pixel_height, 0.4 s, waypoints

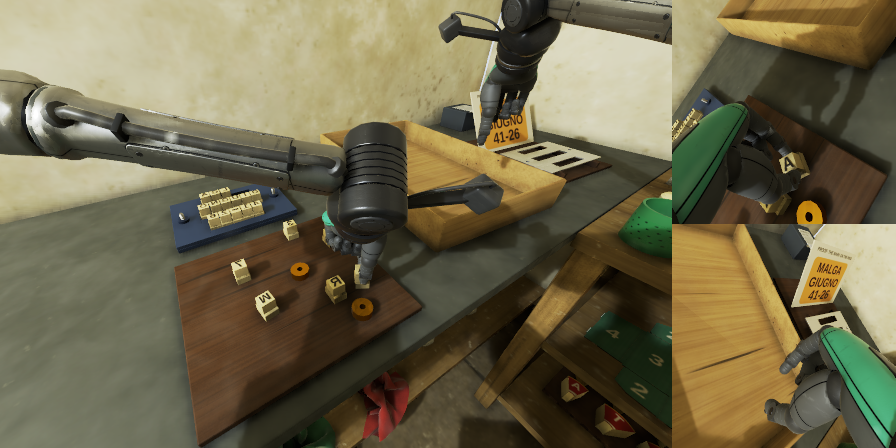R 286 164 517, 2 100 -1, 44 0 90, 20, tips 16 22 124, 15 71 126, 7 43 74, -10 41 66, -22 39 60. L 35 284 279, -1 100 -1, 5 -1 -100, 8, tips 15 -29 125, 16 -60 126, 6 -44 74, -10 -41 65, -21 -39 59. Base. Head 3 14. Camera 326, -1 59 81, 100 2 0

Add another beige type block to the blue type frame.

R482133162500500500501t500499500i500500500m500500500r500500500l500500500 L362259055500500500492t502478493i503519493m500500495r500500495l501500496 B500500500
